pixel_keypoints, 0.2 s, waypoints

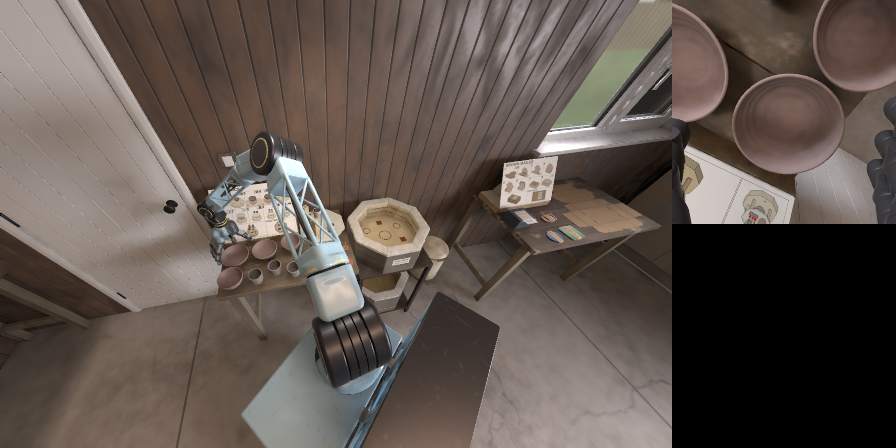R -512 120 1121, -1 69 72, -74 48 -47, 152, tips 0 -91 176, 30 89 178, 0 89 178, -30 89 178. Base. Head -52 46. Camera 1032, 0 -69 -72

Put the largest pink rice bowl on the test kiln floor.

R389512510t500500500i500500500m500500500r500500500 B500500500
